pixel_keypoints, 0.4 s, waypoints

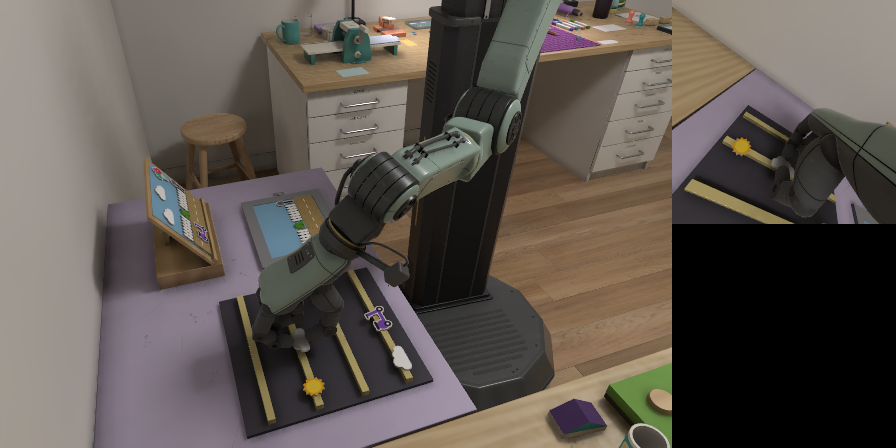R -54 169 713, 1 81 59, -97 14 -17, 6, tips 22 37 129, 24 72 131, 8 53 78, -13 50 70. Base. Camera 577, -1 -81 -59

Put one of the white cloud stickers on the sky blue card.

R447477669459564653447567655t501504499i501496498m500500500r500500500 B500500500
